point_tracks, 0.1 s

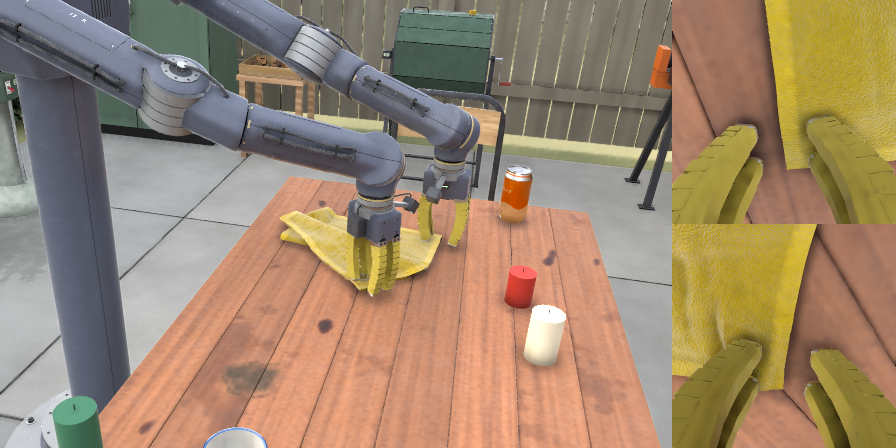R 63 107 1192, -3 90 44, 57 38 -73, 36. L 223 29 1377, -3 90 43, -94 -17 28, 37. Camera 1370, 4 -90 -44
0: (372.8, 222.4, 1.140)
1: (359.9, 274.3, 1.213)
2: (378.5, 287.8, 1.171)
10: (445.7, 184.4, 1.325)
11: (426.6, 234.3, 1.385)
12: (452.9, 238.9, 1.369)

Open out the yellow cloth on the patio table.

0: (370.8, 226.5, 1.145)
1: (364.5, 282.3, 1.205)
2: (371.1, 287.0, 1.190)
10: (443.5, 186.7, 1.329)
11: (433.5, 238.0, 1.384)
12: (442.7, 239.6, 1.378)
